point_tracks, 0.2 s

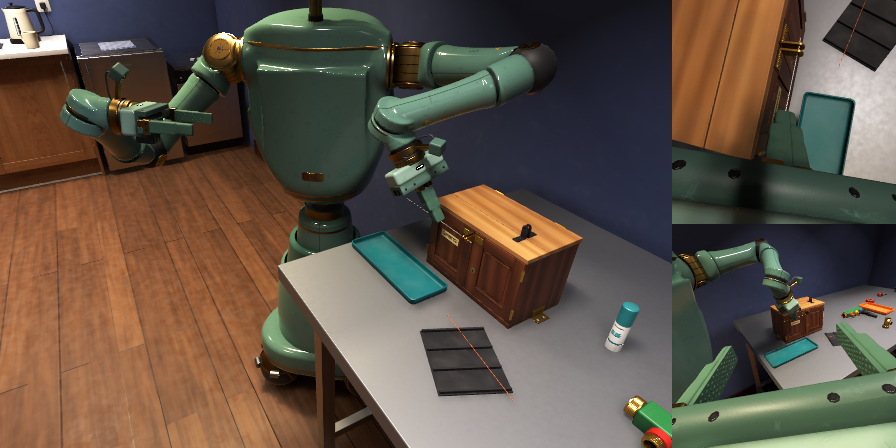R -264 -191 842, 100 9 1, -2 38 -92, 110. L 202 -17 886, 46 87 18, -84 49 -24, 0. Camera 1450, 0 -85 -53
0: (132.8, 116.5, 0.840)
1: (206.0, 116.9, 0.902)
2: (184.5, 128.9, 0.782)
10: (410.1, 160.8, 0.864)
11: (431.8, 216.9, 0.884)
12: (439.6, 212.1, 0.889)

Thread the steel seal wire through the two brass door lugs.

0: (132.9, 116.5, 0.840)
1: (206.0, 117.0, 0.902)
2: (184.5, 129.0, 0.782)
10: (415.6, 164.5, 0.851)
11: (437.5, 221.4, 0.870)
12: (445.4, 216.4, 0.875)
